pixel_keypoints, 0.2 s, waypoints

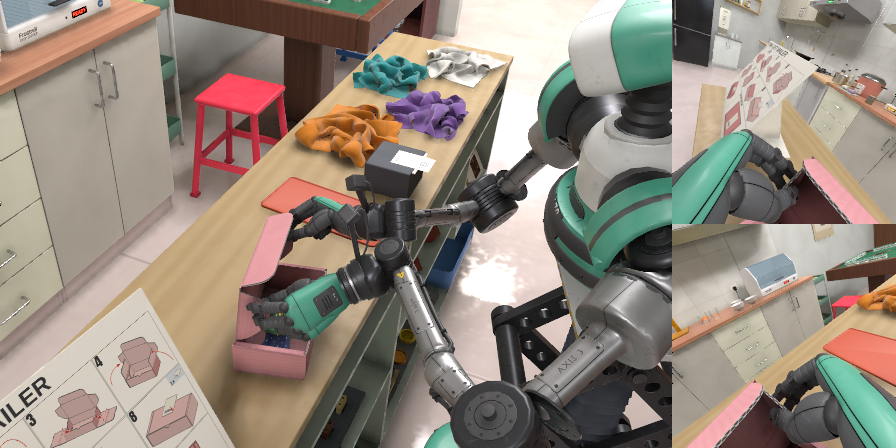R -90 21 1205, -85 51 15, -23 -61 76, 0, tips 18 41 124, 25 58 127, 6 54 125, -10 43 56, -22 42 51. L -116 131 1049, -78 19 60, 47 -47 75, 1, tips 17 -39 124, 25 -57 127, 6 -52 125, -10 -43 56, -22 -42 51. Base. Camera 873, 5 -80 -59

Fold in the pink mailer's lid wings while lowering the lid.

R512481508456536506454526505t498510496i497489496m500494497r500500500l500500500 L492623514436628512431638515t499488496i497513495m499507496r500500500l500500500 B500500500
